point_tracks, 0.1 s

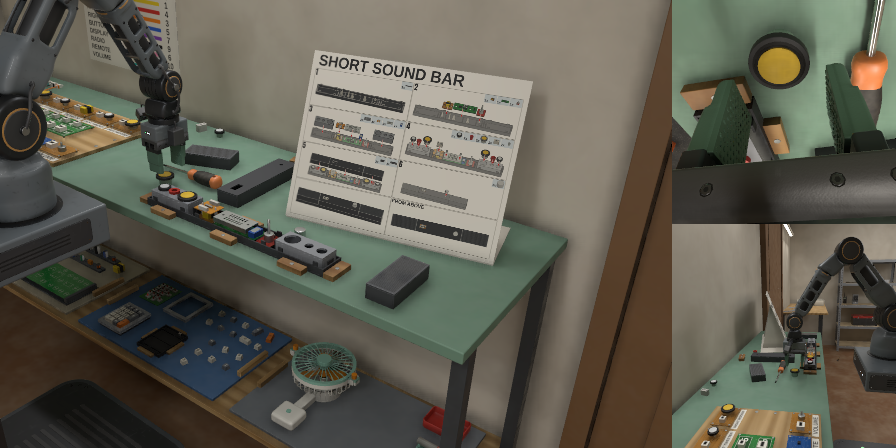R -394 -142 1613, -4 89 46, 59 -35 73, 54. Base. Camera 695, 4 -89 -46
0: (162.3, 112.7, 1.558)
1: (154.0, 166.8, 1.585)
2: (178.3, 157.6, 1.640)
base: (0.000, 0.000, 0.000)

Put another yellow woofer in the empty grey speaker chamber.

0: (161.1, 115.4, 1.563)
1: (152.8, 169.3, 1.590)
2: (177.1, 160.0, 1.645)
